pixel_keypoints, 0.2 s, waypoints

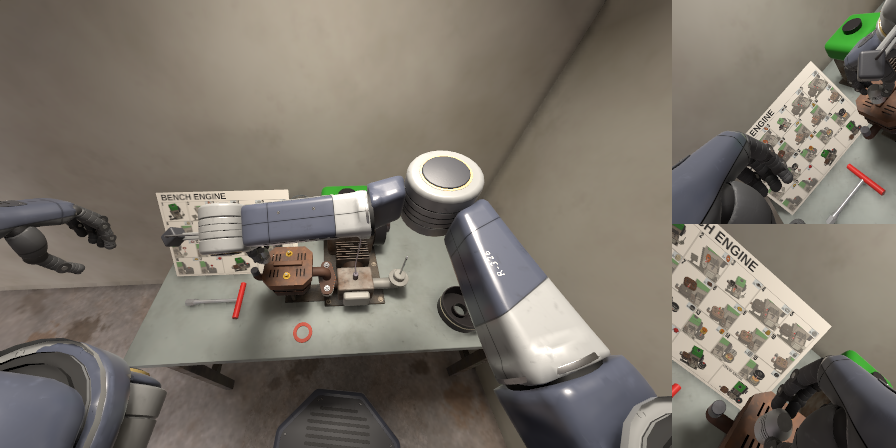R -182 68 545, 0 68 73, -9 -73 68, 24, tips 15 28 124, 24 67 125, 6 67 125, -10 43 56, -22 42 51. L -411 50 375, 0 68 73, -25 71 -66, 35, tips 15 -22 124, 21 -72 126, 4 -72 125, -13 -73 121, -28 -74 110. Base. Head 5 47. Camera 722, 0 -68 -73

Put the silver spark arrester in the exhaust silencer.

R398496552414552555415538535t501511497i499495498m501495498r500500500l500500500 L181462501t500500501i500500500m500500500l499501500 B500500500
